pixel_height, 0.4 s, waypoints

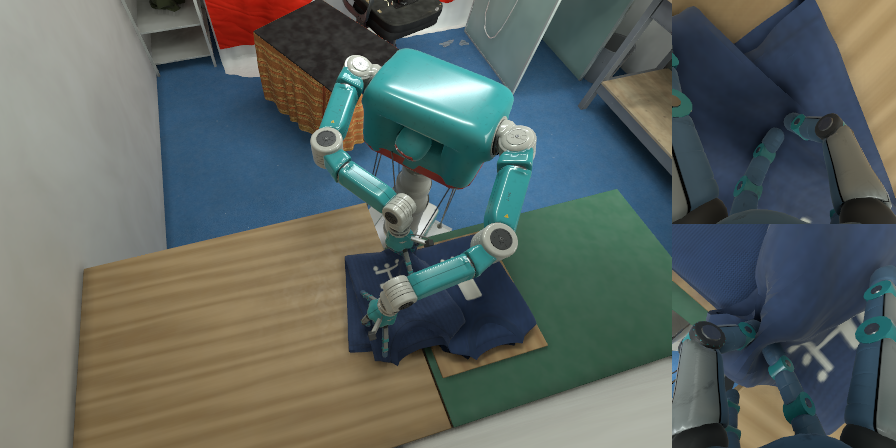R 200 1063 506, 14 98 -16, -95 8 -32, 4, tips 0 -32 122, 85 0 117, 0 -15 117, -76 0 122. L 107 1110 309, -25 96 -8, -93 -26 -27, 6, tips 0 10 123, 96 0 108, 0 -9 123, -94 0 111. Base. Camera 1132, 0 86 50, 100 0 0

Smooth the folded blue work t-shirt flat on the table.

R396255067500500500496t500533482i500500500m500472465r500500500 L368322020499499502502t500499500i500500499m500498501r497500498 B500500500
